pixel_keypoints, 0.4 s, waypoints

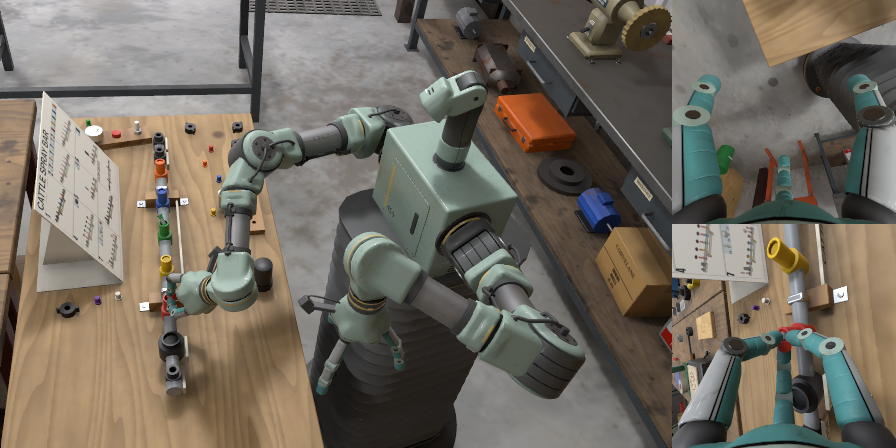R -350 157 1432, -67 16 73, 49 83 27, 5, tips 0 -10 146, 9 5 146, -9 5 146. L 27 222 1123, -13 70 70, -39 -69 61, 142, tips 0 82 147, 71 -41 147, -71 -41 147. Base. Camera 2154, 13 -70 -70

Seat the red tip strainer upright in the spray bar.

R364588492336598495342608493t500505498i493496496m509495495 L526629500497638500535753500 B500500500
